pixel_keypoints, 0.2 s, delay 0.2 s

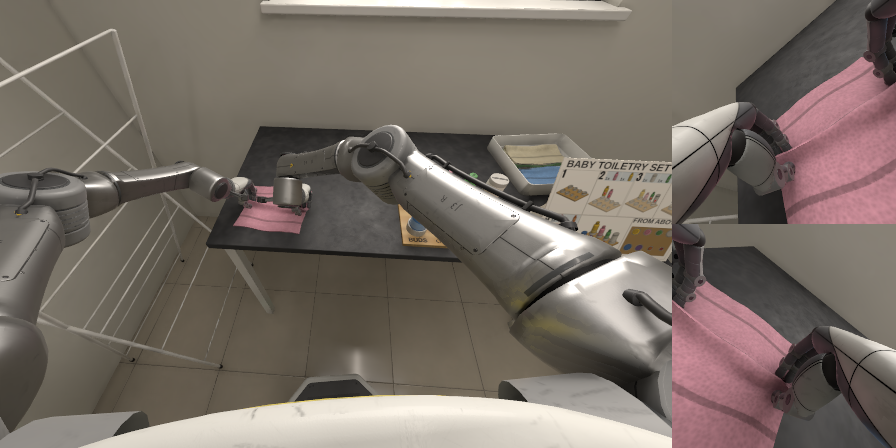R -130 -54 893, 1 58 82, 14 -81 57, 19, tips 16 35 133, 25 69 134, 7 71 134, -11 70 131. L -316 -76 911, 0 57 82, -15 81 -57, 12, tips 17 -41 131, 24 -67 134, 7 -71 134, -11 -69 132. Base. Head -4 52. Camera 690, 0 -61 -79

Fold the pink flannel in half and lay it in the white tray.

R459443504463482508465472501t500507498i499497499m500497499r500497500 L404435504414473507416466500t499501501i500503500m500503499r500504500 B500500500
